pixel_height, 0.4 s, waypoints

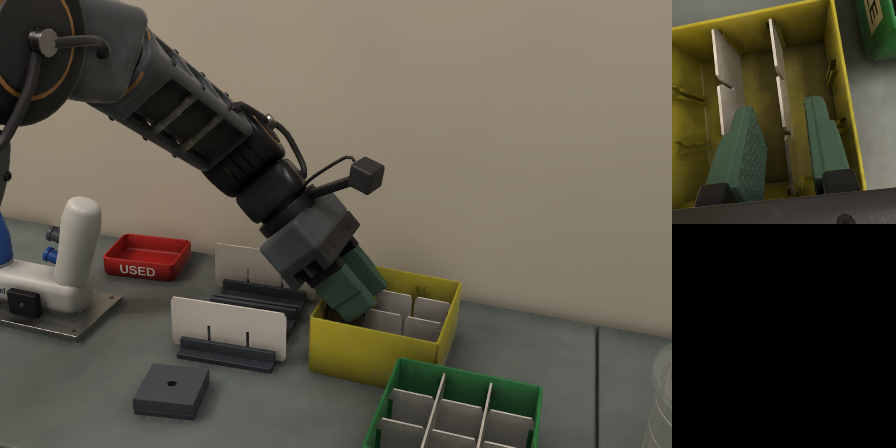R 41 393 679, 67 71 -22, -31 0 -95, 28. Base. Camera 467, 2 42 91, 100 -4 0

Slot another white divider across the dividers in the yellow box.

R252272103513489548500
